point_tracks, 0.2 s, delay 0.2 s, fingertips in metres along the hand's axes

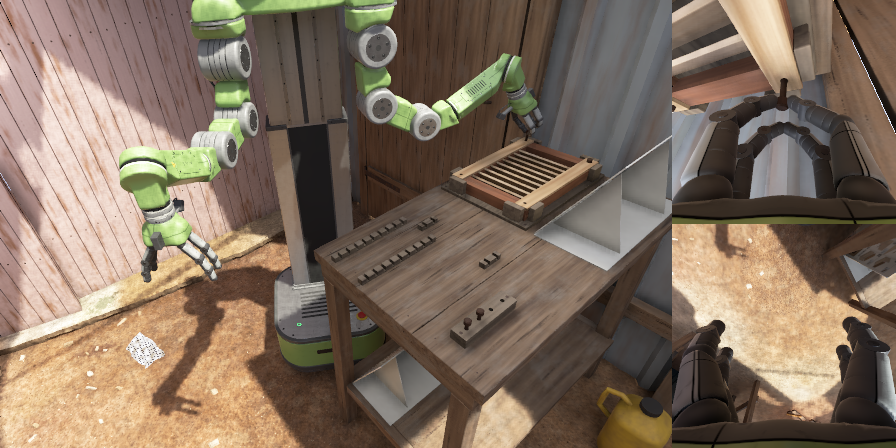R -341 104 919, 7 80 59, 100 -3 -7, 126, tips 18 -74 147, 18 74 147, -18 74 147, -18 -74 147. L 672 -332 1425, 56 59 58, -28 -52 80, 8, tips 18 10 146, 18 -14 146, -18 -5 146, -18 5 146. Base. Camera 722, -7 -80 -59
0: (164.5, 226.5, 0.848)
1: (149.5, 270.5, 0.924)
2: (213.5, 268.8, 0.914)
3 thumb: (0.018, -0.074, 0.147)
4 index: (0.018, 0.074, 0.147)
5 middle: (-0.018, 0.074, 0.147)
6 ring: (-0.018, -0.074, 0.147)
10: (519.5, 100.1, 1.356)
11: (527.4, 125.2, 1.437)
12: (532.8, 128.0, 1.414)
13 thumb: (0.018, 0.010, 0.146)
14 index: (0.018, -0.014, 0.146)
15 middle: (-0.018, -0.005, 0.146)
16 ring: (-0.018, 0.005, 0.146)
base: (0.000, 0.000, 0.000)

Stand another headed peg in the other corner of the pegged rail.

0: (164.4, 226.5, 0.848)
1: (149.5, 270.6, 0.924)
2: (213.4, 268.8, 0.914)
10: (518.4, 102.9, 1.361)
11: (527.2, 128.2, 1.439)
12: (531.0, 130.2, 1.423)
13 thumb: (0.018, -0.009, 0.136)
14 index: (0.018, 0.015, 0.129)
15 middle: (-0.018, 0.026, 0.126)
16 ring: (-0.018, -0.026, 0.126)
